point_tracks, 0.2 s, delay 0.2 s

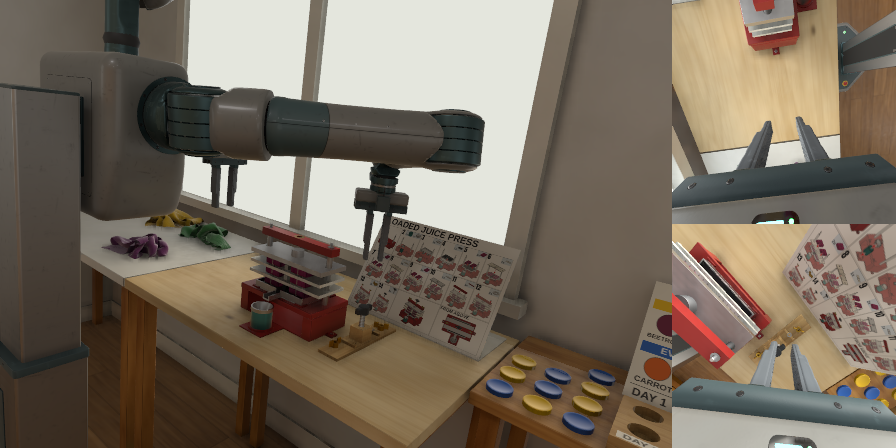R 94 80 1183, -12 97 21, 99 11 6, 26. L -342 -64 1402, -11 97 22, -63 10 -77, 44. Base. Camera 542, 11 -97 -22
0: (378.7, 208.2, 1.157)
1: (363.1, 253.3, 1.182)
2: (380.9, 255.2, 1.184)
10: (224.3, 162.2, 1.376)
11: (213.1, 202.6, 1.378)
12: (230.4, 201.1, 1.427)
base: (0.000, 0.000, 0.000)

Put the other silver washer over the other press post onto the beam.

0: (381.2, 253.0, 1.174)
1: (367.3, 294.7, 1.212)
2: (382.8, 300.0, 1.188)
10: (224.2, 162.3, 1.376)
11: (213.0, 202.6, 1.378)
12: (230.3, 201.2, 1.428)
